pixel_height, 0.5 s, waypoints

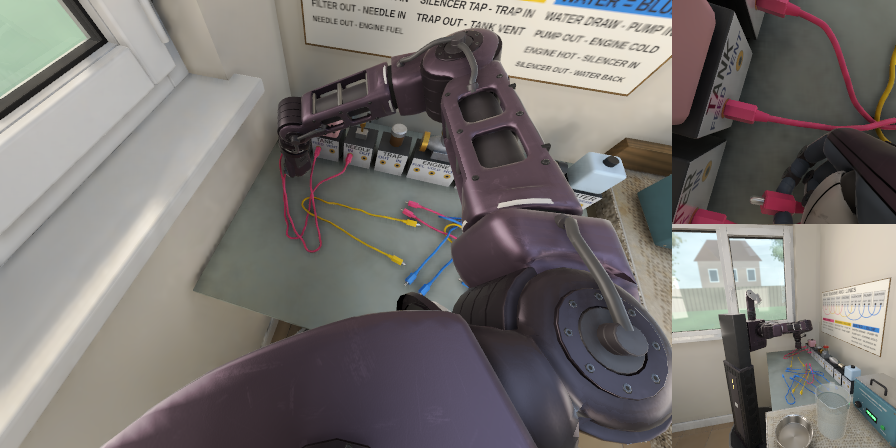R -122 479 446, -57 57 59, 45 82 -36, 1, tips 9 29 92, 17 48 93, 5 37 54, -9 36 48, -18 34 44. Base. Head -19 62. Camera 521, 0 88 47, 100 0 0

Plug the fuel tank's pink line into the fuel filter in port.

R291157033498499503499t503509496i499493497m500500501r500500501l500501500 B500500500 E501500
